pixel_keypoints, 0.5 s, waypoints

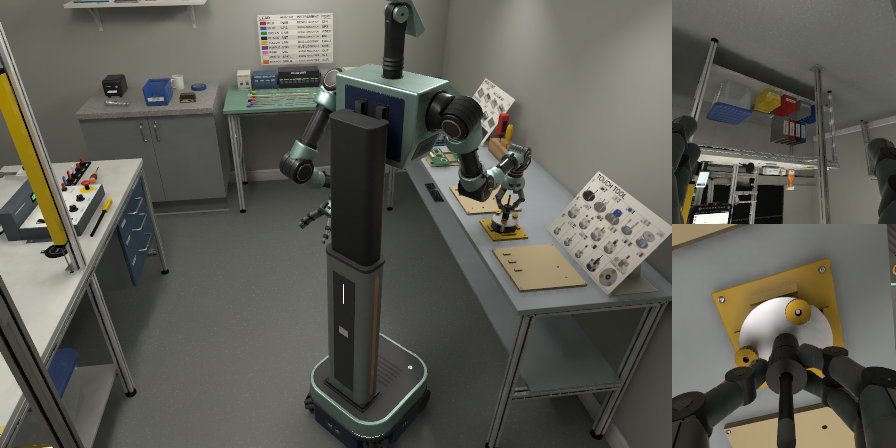R 698 -68 1954, 2 84 54, -99 -4 9, 19, tips 0 -19 145, 12 18 146, -12 18 146. L -94 32 1961, -59 81 -6, 63 41 -66, 126, tips 0 75 145, 12 -74 147, -12 -74 147. Base. Camera 1964, -1 -84 -54

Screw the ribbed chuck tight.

R675434499672476495668472503t500516494i500490496m500488496 L493475500 B500500500
